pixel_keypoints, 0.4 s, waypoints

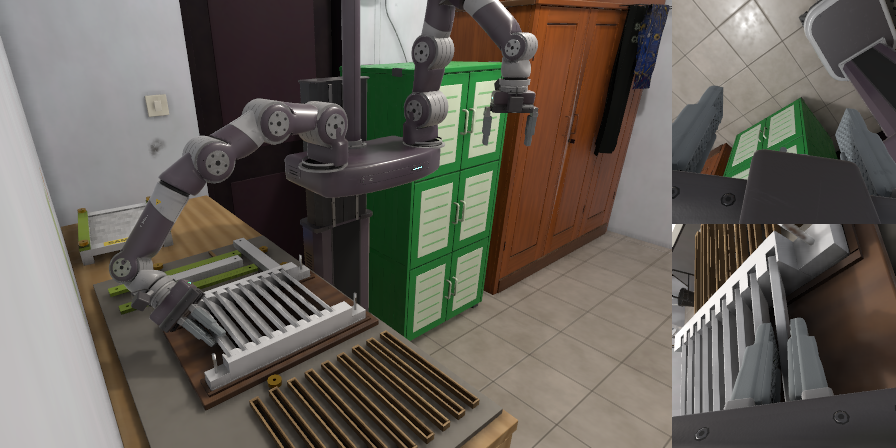R -240 222 823, 80 60 -12, -61 78 -15, 13. L 445 -219 1086, 2 92 39, -99 -5 16, 94. Base. Camera 592, -2 -92 -39

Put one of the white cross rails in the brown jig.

R317593467368641466357662466 B500500500
